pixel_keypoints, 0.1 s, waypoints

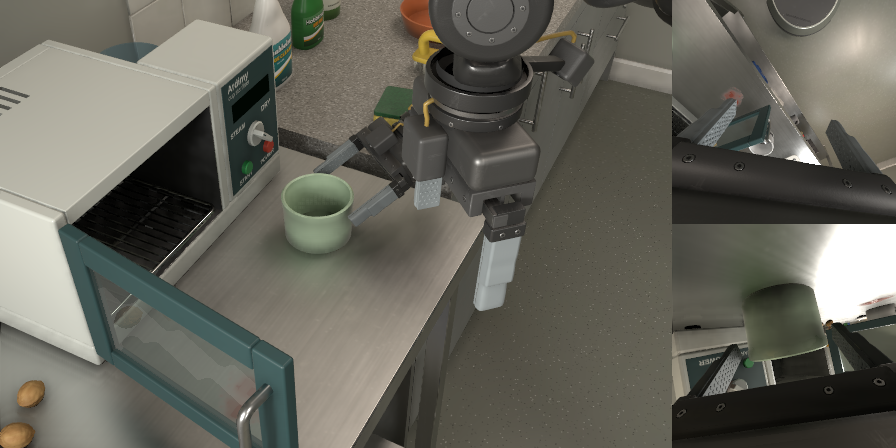R 6 -46 1146, -79 61 3, 43 59 -69, 110. L 94 12 605, 0 76 65, 29 63 -72, 110. Camera 779, 0 -76 -65

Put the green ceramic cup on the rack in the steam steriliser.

R552392497472434501509510502 L637327499
